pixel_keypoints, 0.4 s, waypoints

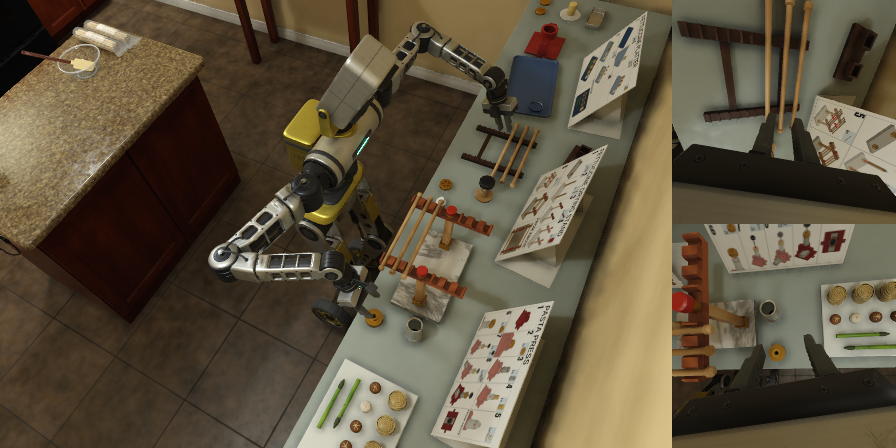R 99 224 1400, 52 57 64, -33 82 -47, 55. L 609 -349 1814, 40 66 63, 68 25 -69, 23. Base. Camera 1572, -10 -53 -84

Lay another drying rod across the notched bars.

R513586500 L661320520675357521663357519 B500500500
